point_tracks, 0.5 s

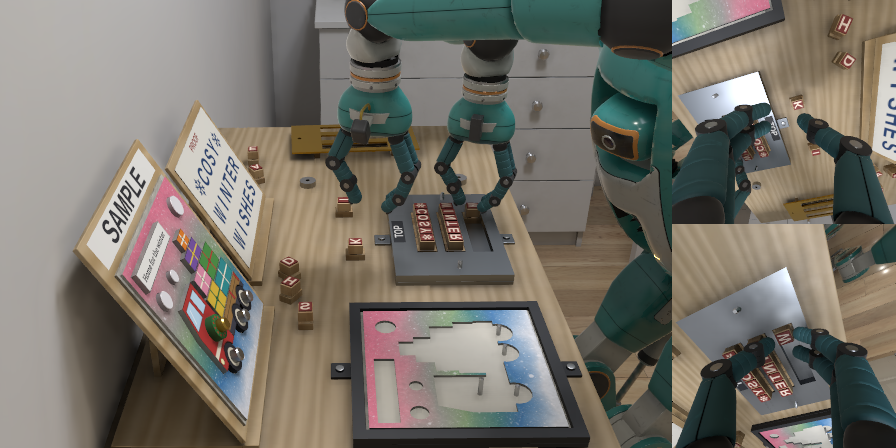R 194 -38 1114, -2 89 46, 94 17 -30, 19, tips 0 -19 145, 12 18 146, -12 17 146. L 46 -37 995, 0 87 50, -95 -15 27, 28, tips 0 23 146, 12 -22 146, -12 -22 147. Base. Camera 1408, -1 -87 -49
0: (480.8, 115.7, 1.058)
1: (458.4, 193.9, 1.120)
2: (485.6, 198.4, 1.108)
3: (0.000, -0.019, 0.145)
4: (0.012, 0.018, 0.146)
5: (-0.012, 0.017, 0.146)
10: (373.7, 104.6, 0.935)
11: (353.4, 191.1, 1.001)
12: (390.3, 196.6, 0.988)
13: (0.000, 0.023, 0.146)
14: (0.012, -0.022, 0.146)
15: (-0.012, -0.022, 0.147)
base: (0.000, 0.000, 0.000)

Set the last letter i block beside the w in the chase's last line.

0: (466.9, 76.6, 1.058)
1: (448.5, 154.7, 1.127)
2: (469.9, 163.1, 1.101)
4: (0.012, 0.019, 0.146)
10: (347.8, 85.2, 1.027)
11: (331.7, 165.8, 1.094)
12: (365.2, 170.2, 1.081)
14: (0.012, -0.022, 0.147)
